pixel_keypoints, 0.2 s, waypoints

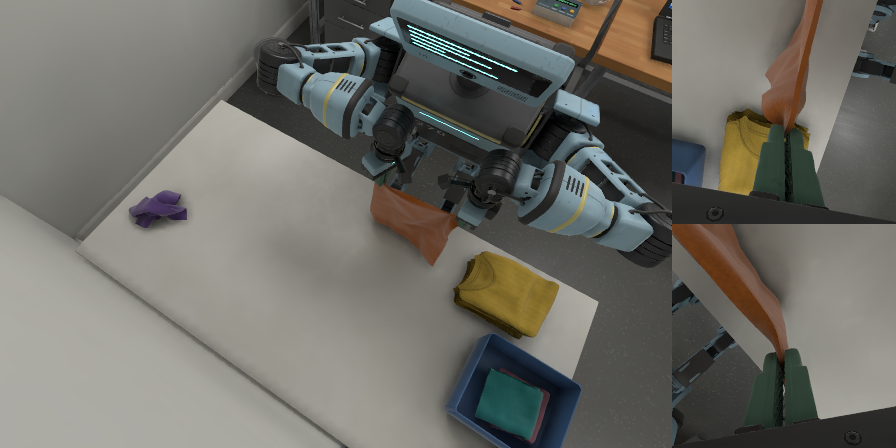R 117 -114 986, -2 43 90, -82 51 -26, 4. L 306 -8 917, -1 42 91, 54 -76 36, 2. Base. Camera 1898, 1 -41 -91

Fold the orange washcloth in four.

R541417518538454514533459516 L631487531616516524613524527 B500500500
